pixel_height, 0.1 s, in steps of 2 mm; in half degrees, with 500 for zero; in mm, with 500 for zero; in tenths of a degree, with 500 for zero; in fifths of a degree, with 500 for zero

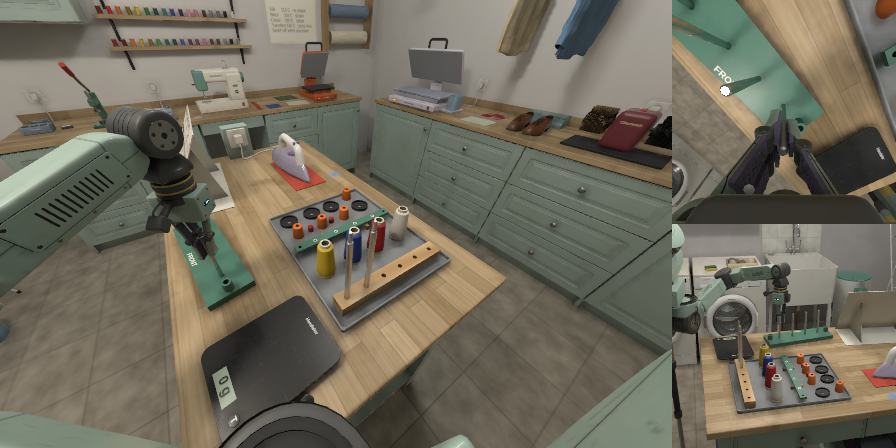R -282 356 345, 0 100 0, 100 0 -2, 6. Base. Head -24 40. Camera 1357, 0 64 77, 100 0 0

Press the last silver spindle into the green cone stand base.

R208249496500500500494 B500500500 E501500
